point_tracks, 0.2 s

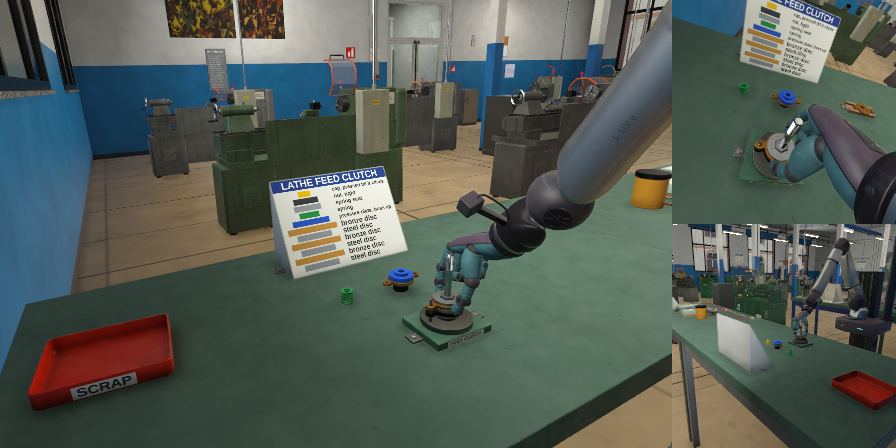R 183 119 684, -29 92 27, -21 -34 92, 29, tips 15 16 124, 15 76 125, 6 45 63, -10 42 57, -22 42 51. Base. Camera 395, -3 -95 -32
0: (475.2, 228.4, 0.652)
1: (454.2, 303.5, 0.661)
2: (440.4, 288.6, 0.706)
3: (0.015, 0.016, 0.124)
4: (0.015, 0.076, 0.125)
5: (0.006, 0.045, 0.063)
6: (-0.010, 0.042, 0.057)
7: (-0.022, 0.042, 0.051)
base: (0.000, 0.000, 0.000)

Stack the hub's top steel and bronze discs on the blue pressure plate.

0: (475.6, 220.1, 0.647)
1: (452.0, 293.4, 0.664)
2: (442.5, 283.4, 0.695)
3: (0.016, 0.037, 0.120)
4: (0.017, 0.056, 0.121)
5: (0.006, 0.045, 0.062)
7: (-0.021, 0.042, 0.051)
